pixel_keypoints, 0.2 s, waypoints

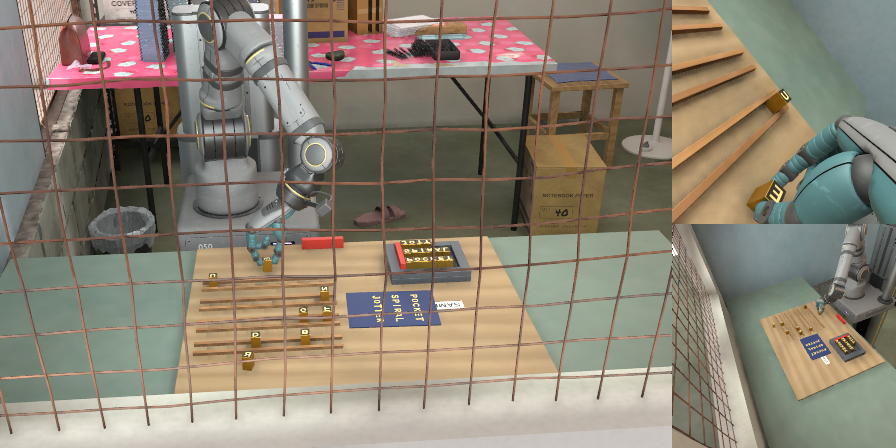R -124 63 1443, 1 89 45, -99 8 -15, 5, tips 12 26 105, 13 52 105, 6 37 62. Base. Camera 743, -1 -89 -45

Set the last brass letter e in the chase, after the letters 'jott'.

R427458498435547498424549498t501513496i502488496m500500497 B500500500
